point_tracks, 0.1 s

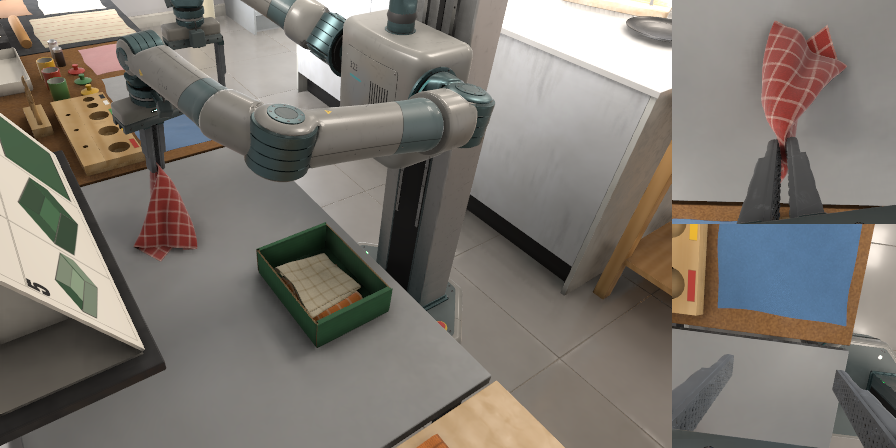R -347 -343 1317, -4 77 63, 84 -32 44, 110. L -386 -129 1109, -16 68 72, -70 43 -56, 8. Base. Camera 1549, 4 -77 -64
0: (192.1, 41.3, 1.241)
1: (173.5, 93.6, 1.288)
2: (222.5, 83.1, 1.345)
10: (149.1, 116.6, 1.023)
11: (148.7, 165.3, 1.101)
12: (160.5, 160.5, 1.117)
base: (0.000, 0.000, 0.000)

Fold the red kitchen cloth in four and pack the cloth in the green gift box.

0: (192.1, 41.2, 1.240)
1: (173.4, 93.5, 1.288)
2: (222.4, 83.1, 1.345)
10: (148.2, 115.9, 1.029)
11: (149.5, 164.9, 1.107)
12: (160.5, 160.7, 1.121)
